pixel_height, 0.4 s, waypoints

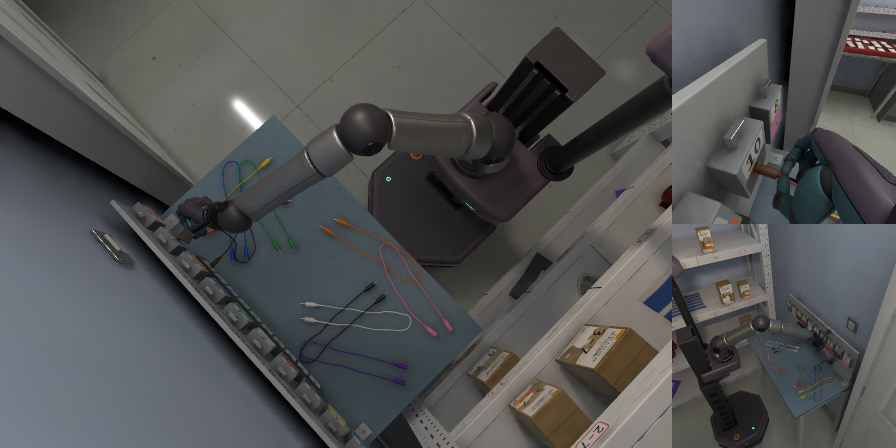R -373 1299 184, -33 85 -40, -65 11 76, 0, tips 18 38 107, 19 53 108, 7 44 64, -10 42 57, -22 41 52. Base. Camera 1497, 0 99 15, 100 0 0

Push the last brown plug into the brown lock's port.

R195223214501496500511t500490501i498512499m499499509r500499505l501497507 B500500500
